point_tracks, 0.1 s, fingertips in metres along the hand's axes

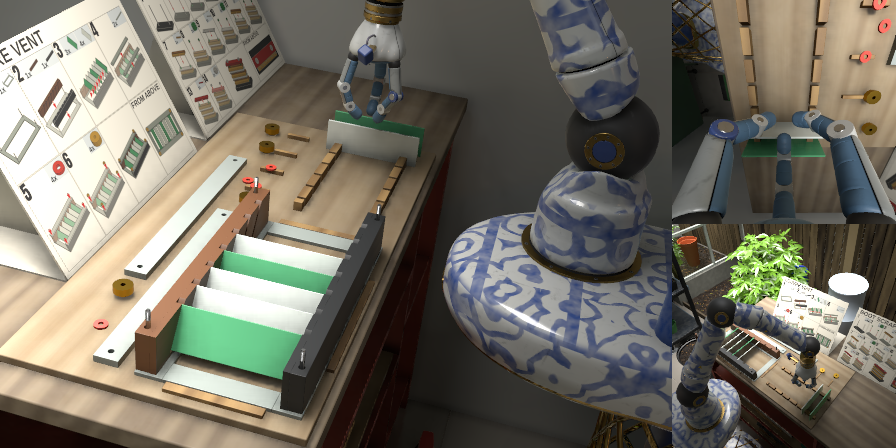R 54 -185 1469, -12 89 44, -69 -39 61, 23, tips 0 -19 147, 17 10 147, -17 10 147. Camera 707, 9 -85 -51
0: (378.5, 37.3, 1.416)
1: (377.9, 113.7, 1.456)
2: (359.2, 105.5, 1.481)
3 thumb: (0.000, -0.019, 0.147)
4 index: (0.017, 0.010, 0.147)
5 middle: (-0.017, 0.010, 0.147)

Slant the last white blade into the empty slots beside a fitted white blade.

0: (382.4, 38.9, 1.450)
1: (383.0, 112.2, 1.497)
2: (364.8, 103.5, 1.522)
3 thumb: (0.000, -0.020, 0.146)
